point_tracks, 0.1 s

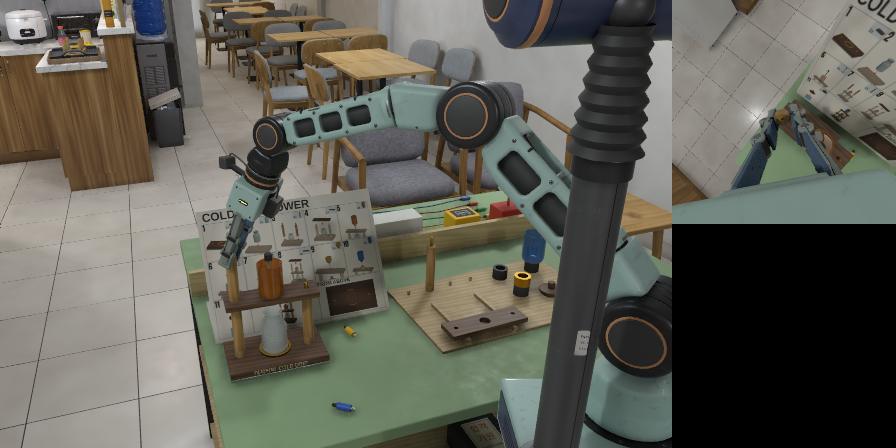R -205 60 1182, -38 77 51, 33 -40 85, 21. Base. Camera 805, -2 -91 -41
0: (249.0, 205.4, 1.121)
1: (225.2, 258.3, 1.165)
2: (235.1, 249.0, 1.200)
base: (0.000, 0.000, 0.000)

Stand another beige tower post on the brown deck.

0: (249.3, 204.4, 1.120)
1: (226.7, 256.2, 1.169)
2: (234.3, 249.1, 1.195)
